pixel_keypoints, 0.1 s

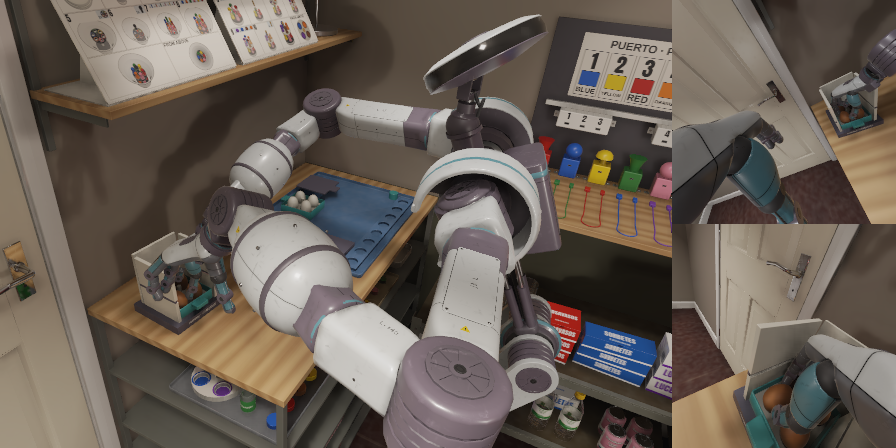R -423 185 1337, -8 95 31, -99 -4 -12, 19, tips 21 31 153, 22 87 154, 9 54 86. L -273 141 966, -6 86 51, 96 20 -22, 119, tips 22 14 152, 30 -130 154, 6 -130 154. Base. Camera 931, 5 -86 -51

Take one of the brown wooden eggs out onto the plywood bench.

R342540500347601500338602501t500509498i501491498m500500496 L354529500 B500500500
